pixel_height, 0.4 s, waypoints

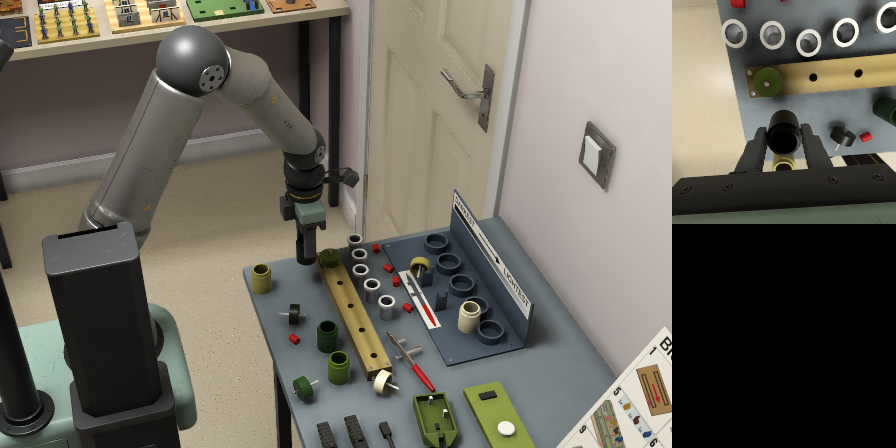R -48 1141 1329, 0 100 0, 30 0 -95, 38. Base. Camera 1241, 1 63 77, 100 -1 0

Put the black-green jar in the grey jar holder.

R381225099500500500497 B500500500
